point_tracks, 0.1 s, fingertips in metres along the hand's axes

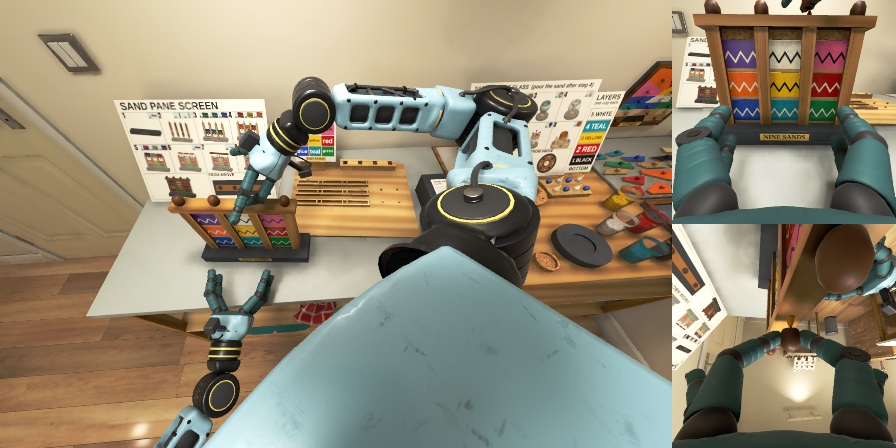R -195 -70 453, -72 53 45, 25 80 -55, 14, tips 18 -8 130, 19 22 130, -19 95 113, -19 -92 115. L -224 127 532, 1 -87 50, 100 1 0, 110, tips 19 63 131, 19 -63 131, -19 -63 131, -19 63 131. Base. Head -49 55. Camera 585, 0 -57 -82
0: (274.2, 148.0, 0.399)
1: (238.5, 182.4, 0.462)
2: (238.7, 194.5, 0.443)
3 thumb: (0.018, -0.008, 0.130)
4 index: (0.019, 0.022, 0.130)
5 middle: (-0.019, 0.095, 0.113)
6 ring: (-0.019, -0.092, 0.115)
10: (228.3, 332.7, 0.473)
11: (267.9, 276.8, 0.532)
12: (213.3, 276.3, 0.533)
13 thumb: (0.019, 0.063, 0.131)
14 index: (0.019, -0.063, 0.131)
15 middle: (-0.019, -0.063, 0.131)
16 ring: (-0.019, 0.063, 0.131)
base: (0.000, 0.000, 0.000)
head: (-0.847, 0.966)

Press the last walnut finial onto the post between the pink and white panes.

0: (275.0, 151.2, 0.405)
1: (239.7, 187.1, 0.464)
2: (239.8, 194.3, 0.453)
3 thumb: (0.018, 0.001, 0.126)
4 index: (0.019, 0.007, 0.125)
10: (228.2, 332.7, 0.473)
11: (267.8, 276.9, 0.532)
12: (213.3, 276.4, 0.532)
